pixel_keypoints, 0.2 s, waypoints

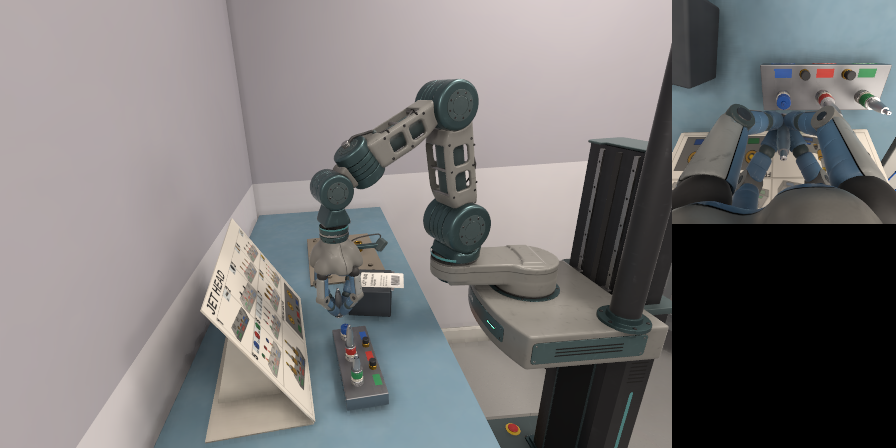R 6 177 804, 6 93 35, -61 31 -73, 9, tips 0 -15 157, 14 0 158, 0 13 157, -14 0 157. Base. Camera 568, -6 -93 -35

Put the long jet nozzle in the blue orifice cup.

R504550505509621501504627509t500510495i484500491m500485492r516500491 B500500500
